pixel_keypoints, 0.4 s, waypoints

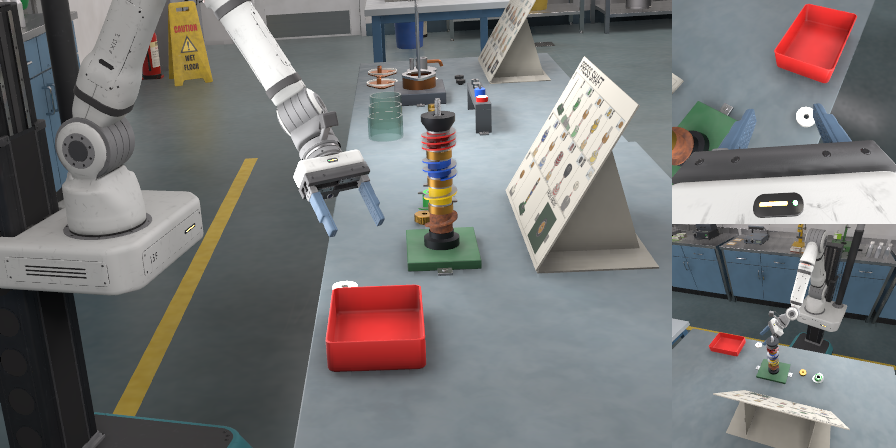R 30 -3 1519, 39 81 -43, -89 20 -41, 74. Camera 1383, -7 -94 -33

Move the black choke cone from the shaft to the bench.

R522287543575360544527375544
